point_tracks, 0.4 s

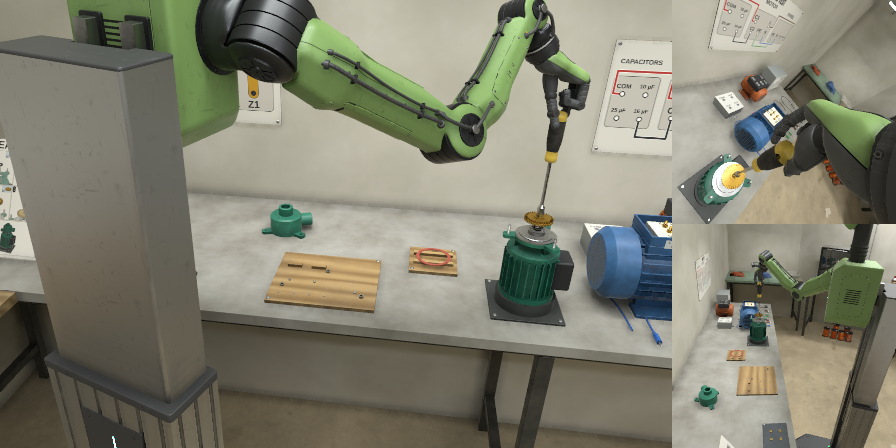R 438 -205 1159, 2 93 37, 99 -8 15, 8, tips -4 30 124, 33 62 125, 6 44 69, -10 42 62. Base. Camera 767, 2 -89 -46
0: (565.7, 55.7, 1.115)
1: (551.3, 119.1, 1.156)
2: (564.5, 118.4, 1.161)
3: (-0.004, 0.030, 0.124)
4: (0.033, 0.062, 0.125)
5: (0.006, 0.044, 0.069)
6: (-0.010, 0.042, 0.062)
base: (0.000, 0.000, 0.000)

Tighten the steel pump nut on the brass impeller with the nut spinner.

0: (565.6, 55.5, 1.114)
1: (547.7, 119.1, 1.155)
2: (567.8, 118.1, 1.162)
3: (0.014, 0.020, 0.125)
4: (0.016, 0.070, 0.126)
5: (0.006, 0.045, 0.069)
6: (-0.010, 0.042, 0.061)
